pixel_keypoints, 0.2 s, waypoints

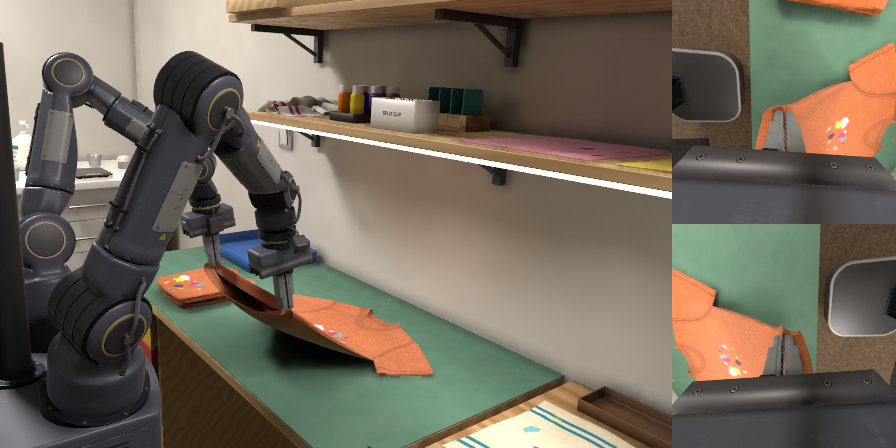R -96 150 1154, 8 94 32, -80 25 -54, 2. L -281 82 1398, 7 94 33, 80 -25 54, 2. Base. Camera 615, 4 -97 -24

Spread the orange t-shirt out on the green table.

R439496478453583481445587483 L367452478379524480374527483 B500501500
